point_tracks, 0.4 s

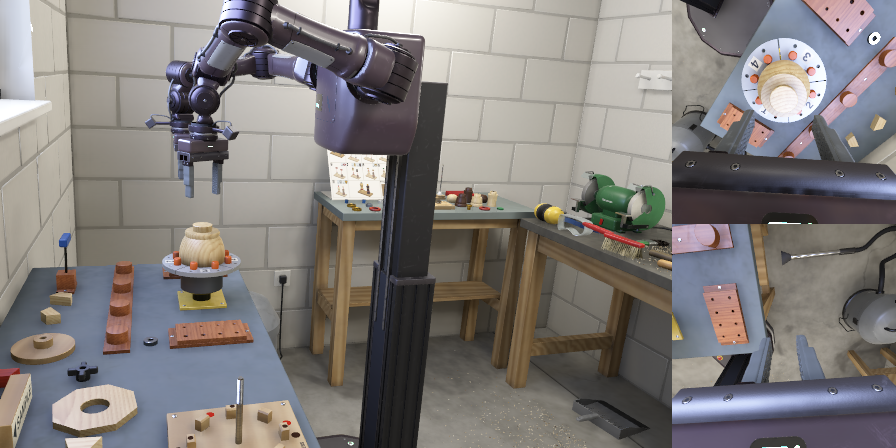R -448 -145 1681, -7 97 24, -30 -25 92, 28. L -310 -78 1349, -7 97 24, -64 15 -76, 66. Base. Camera 552, 7 -97 -25
0: (181.2, 131.7, 1.651)
1: (181.5, 174.6, 1.659)
2: (180.6, 171.7, 1.702)
10: (202.7, 138.1, 1.319)
11: (187.0, 191.6, 1.316)
12: (216.8, 187.8, 1.381)
base: (0.000, 0.000, 0.000)

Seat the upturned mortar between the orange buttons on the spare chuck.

done
